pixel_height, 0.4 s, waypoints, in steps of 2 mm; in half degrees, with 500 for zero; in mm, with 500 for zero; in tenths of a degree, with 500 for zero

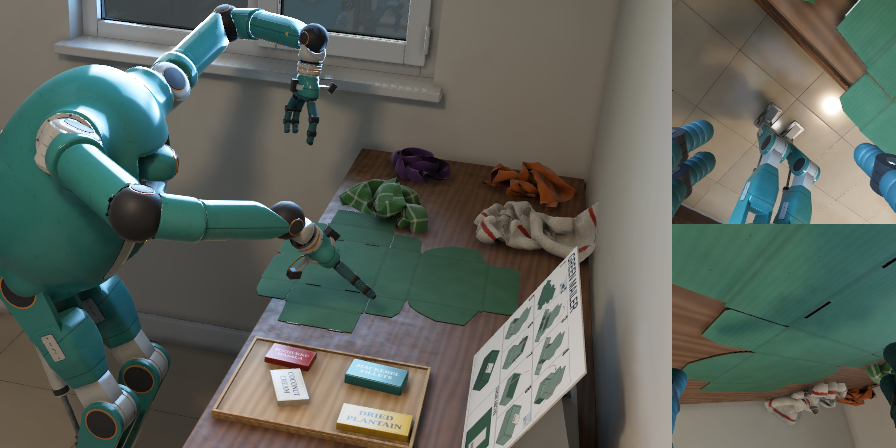R 87 886 1714, 56 68 47, -54 -13 83, 126, tips 0 -75 146, 12 74 147, -12 74 147. L -36 774 2239, -8 99 -12, 45 -7 -89, 94, tips 0 56 146, 12 -55 147, -12 -55 147. Base. Camera 1787, 3 41 91, 100 -7 0

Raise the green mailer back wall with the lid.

R348273448t500500500i500500500m500500500 L318148493493450508488t500492500i500509500m500509500
